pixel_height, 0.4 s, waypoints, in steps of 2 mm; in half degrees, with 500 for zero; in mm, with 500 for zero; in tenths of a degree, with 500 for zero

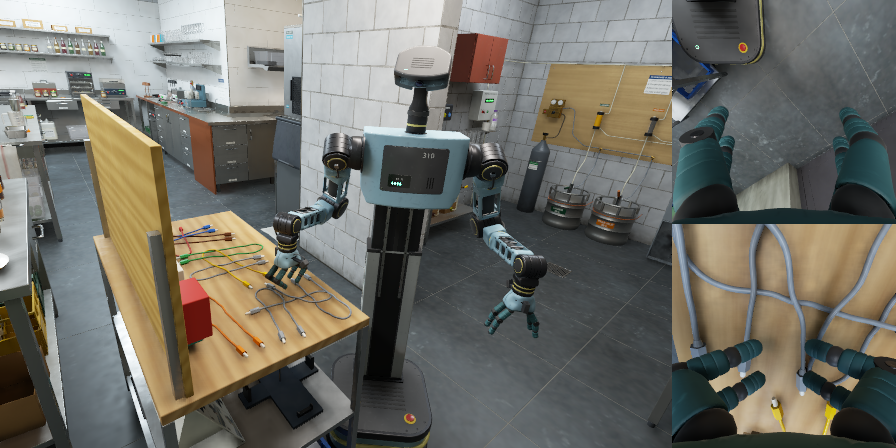R -126 663 1031, 0 100 0, -65 0 -76, 36, tips 19 -27 111, 19 26 111, -19 27 111, -19 -27 111. L 582 705 912, 0 100 0, 100 0 -6, 112, tips 19 66 131, 19 -66 131, -19 -66 131, -19 66 131. Base. Camera 1540, 2 39 92, 100 -5 0

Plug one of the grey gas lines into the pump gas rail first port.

R288280456501442501501t500500500i500500500m500501500r500499500 L510327417499501500500t500500500r500500500 B500500500
